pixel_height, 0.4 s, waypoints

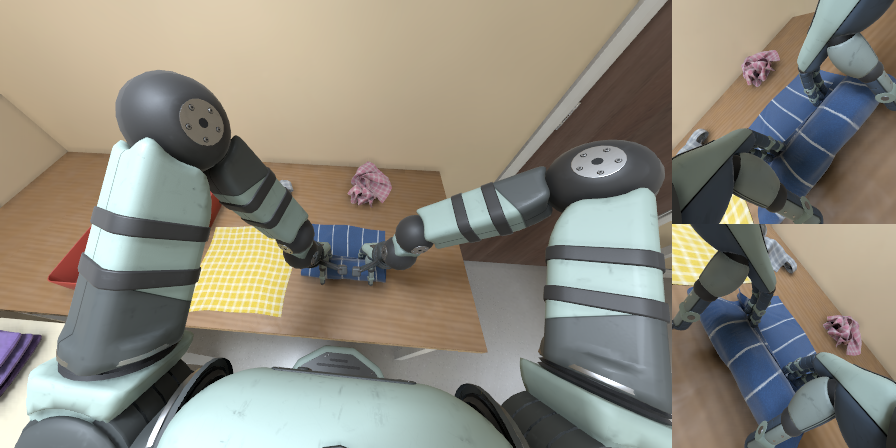R 86 600 262, -8 97 -24, -18 22 96, 80, tips 12 -7 104, 18 85 105, 4 86 105, -10 86 102. L -29 597 264, 9 97 -24, -16 -22 -96, 79, tips 13 6 104, 17 -84 106, 3 -86 105, -11 -86 102. Base. Head 5 55. Camera 642, 0 82 57, 100 0 0

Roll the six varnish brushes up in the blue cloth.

R365267040502500501501t500500500i500500500m500500500r500500500 L325267042502500500502t500500500i500496497m499501500r500500500 B500500500
